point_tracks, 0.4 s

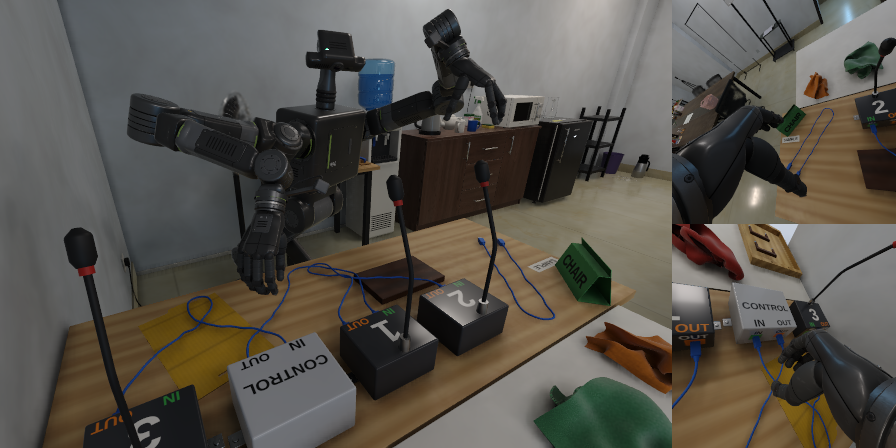R -119 114 663, 7 91 41, -22 42 -88, 30, tips 15 24 124, 21 69 125, 4 69 125, -13 69 122, -28 71 110. L 333 -262 828, 0 91 40, -81 -23 53, 96, tips 15 12 123, 21 -106 124, 4 -106 125, -13 -107 122, -28 -104 102. Base. Camera 1269, 0 -91 -40
0: (265.3, 225.8, 0.614)
1: (279.4, 273.9, 0.685)
2: (269.9, 288.2, 0.641)
3: (0.015, 0.024, 0.124)
4: (0.021, 0.069, 0.125)
5: (0.004, 0.069, 0.125)
6: (-0.013, 0.069, 0.122)
7: (-0.028, 0.071, 0.110)
10: (478.4, 62.8, 0.780)
11: (446.9, 115.3, 0.859)
12: (495.3, 118.3, 0.797)
13: (0.015, 0.012, 0.123)
14: (0.021, -0.106, 0.124)
15: (0.004, -0.106, 0.125)
16: (-0.013, -0.107, 0.122)
17: (-0.028, -0.104, 0.102)
base: (0.000, 0.000, 0.000)

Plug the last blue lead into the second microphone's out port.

0: (319.2, 216.8, 0.663)
1: (324.4, 262.1, 0.737)
2: (323.9, 274.9, 0.692)
5: (0.004, 0.070, 0.125)
10: (478.7, 62.9, 0.780)
11: (447.1, 115.4, 0.859)
12: (495.6, 118.4, 0.797)
